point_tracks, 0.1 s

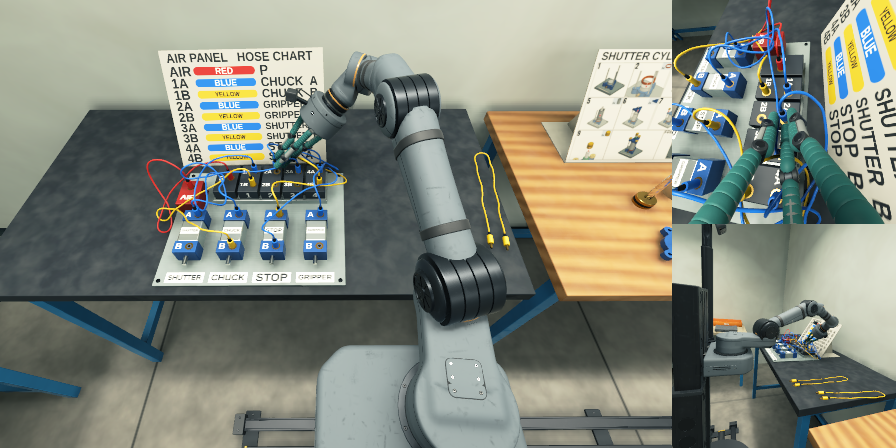R -146 -164 848, -69 55 47, -57 -81 12, 16. Base. Head 0 55. Camera 689, 0 -57 -82
0: (309.1, 128.6, 0.792)
1: (283.1, 165.7, 0.846)
2: (275.5, 154.8, 0.851)
base: (0.000, 0.000, 0.000)
head: (-0.002, 0.960)

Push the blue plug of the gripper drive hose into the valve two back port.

0: (308.9, 130.5, 0.796)
1: (281.4, 164.9, 0.851)
2: (277.1, 158.8, 0.854)
